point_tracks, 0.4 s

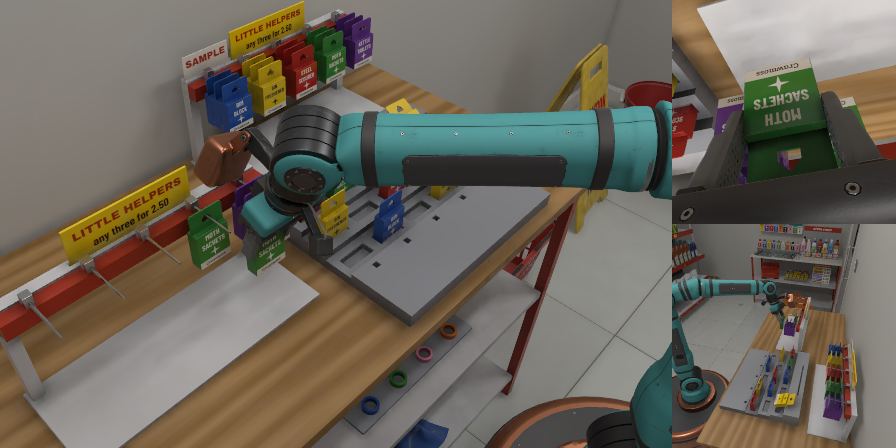R -99 21 964, -31 48 82, -69 48 -54, 57. Camera 854, 2 -74 -68
0: (286.8, 194.9, 0.865)
1: (285.5, 224.7, 0.984)
2: (245.7, 251.1, 0.943)

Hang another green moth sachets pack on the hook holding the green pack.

0: (257.9, 209.3, 0.847)
1: (259.7, 238.9, 0.965)
2: (219.0, 265.5, 0.925)
